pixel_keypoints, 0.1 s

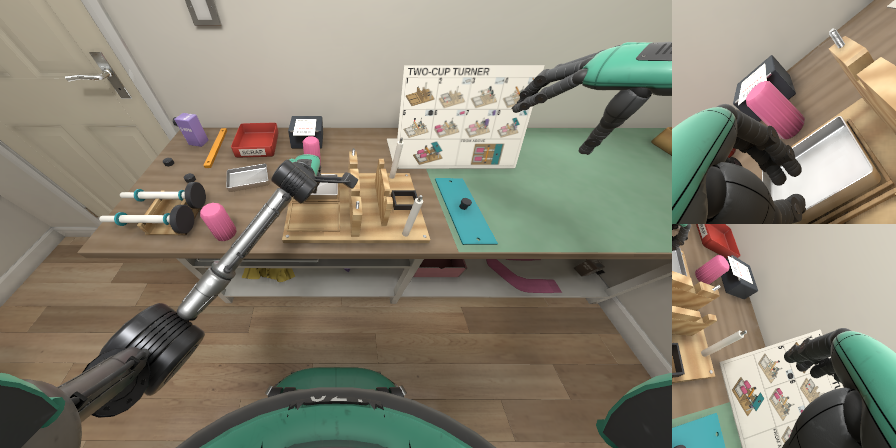R 348 -159 358, 6 24 97, -69 -69 22, 96, tips 15 -12 123, 21 106 124, 4 106 125, -13 107 122, -28 104 102. L -60 -109 621, 0 33 94, 0 94 -33, 14, tips 15 -32 124, 24 -60 126, 6 -61 125, -10 -40 66, -22 -39 60. Base. Head 0 46. Camera 495, 0 -62 -78

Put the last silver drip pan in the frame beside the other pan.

R813239501t500500500r500500500 L472400497476445500477433496t500500500i500499500m500499500r500500500l500500500 B500500500
